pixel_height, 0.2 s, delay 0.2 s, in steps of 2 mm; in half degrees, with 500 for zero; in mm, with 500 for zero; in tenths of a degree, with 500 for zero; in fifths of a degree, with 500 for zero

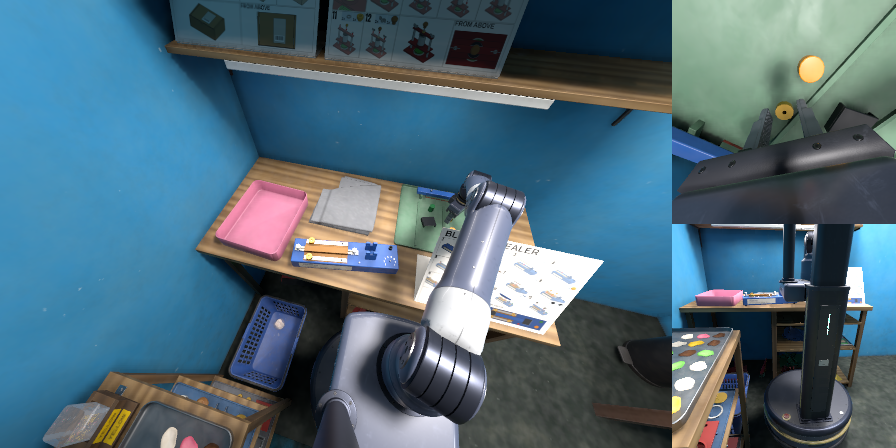R 503 801 570, 0 100 1, -79 1 -61, 38. Base. Head 14 56. Camera 1605, 0 83 56, 100 0 0

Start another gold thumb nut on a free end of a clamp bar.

R450217402500500500462 B500500500
